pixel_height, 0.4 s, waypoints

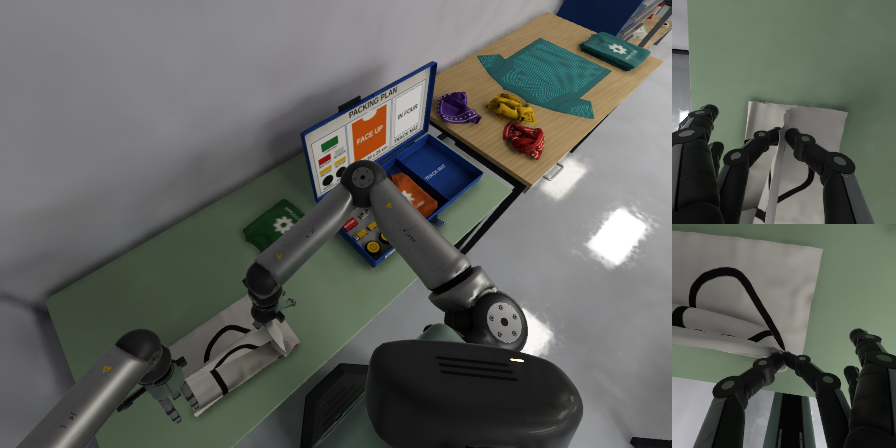R -171 904 230, -12 99 -1, 64 9 77, 0, tips 0 -9 145, 23 78 145, 0 3 148, -23 77 145. L -402 903 53, -19 97 -12, -65 -4 76, 0, tips 0 10 146, 23 -78 145, 0 -7 148, -23 -77 145. Base. Camera 1053, 2 85 52, 100 -3 0

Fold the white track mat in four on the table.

R268316150500500500500t500517492i500500500m500474484r500500500 L171384151500500500500t500481491i500500500m500529483r500500500 B500500500
